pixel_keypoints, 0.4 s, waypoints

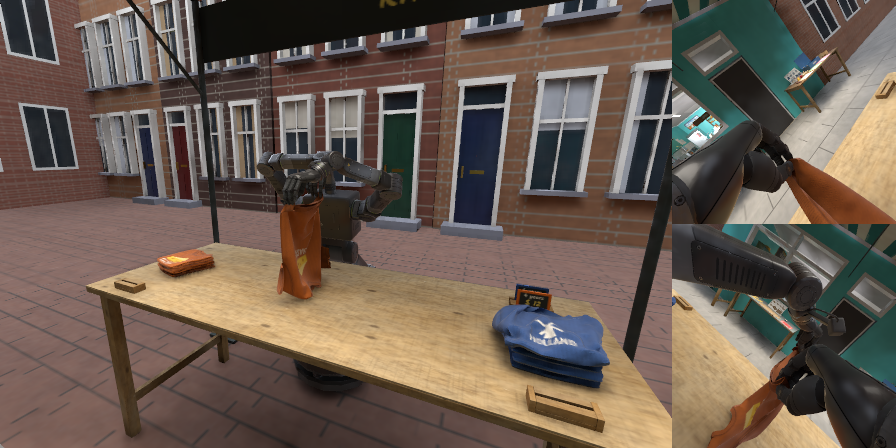R -69 -122 1286, -1 98 -21, -13 -21 -97, 0, tips 16 46 121, 21 59 126, 4 56 123, -12 53 121, -28 56 109. L -161 -79 1087, -32 95 -3, 74 27 62, 0, tips 17 -44 122, 22 -59 125, 4 -57 125, -12 -53 121, -27 -55 109. Base. Camera 545, 0 -98 -22

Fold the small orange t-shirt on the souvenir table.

R473431519473471525472470525t502513494i499486495m500499500r500501500l500501500 L453438527445485529441483530t500485493i499513495m500504498r500499500l500499500 B500500500
